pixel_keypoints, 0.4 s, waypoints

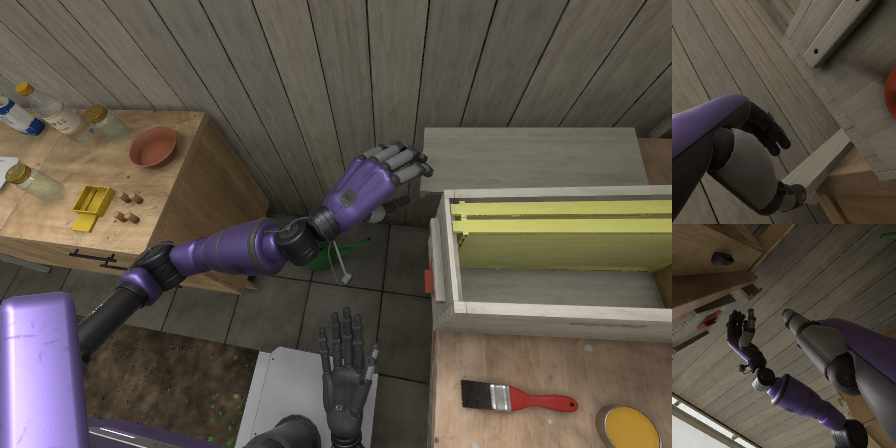R 5 383 819, -30 -68 -67, 20 -73 66, 49, tips 97 182 130, 46 246 176, 8 269 179, -31 253 170, -69 211 155. L 201 -100 821, 75 -20 63, -35 69 63, 77, tips 27 -31 218, 37 -133 219, 7 -134 219, -22 -134 213, -49 -137 191. Camera 1684, -15 -42 -90

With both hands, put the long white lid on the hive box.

R513739501498739497504694504t500500500i501505493m500500500r500500500l499504495 L535416719568418652576389646t500500500i500500500m500500500r500500500l500500500
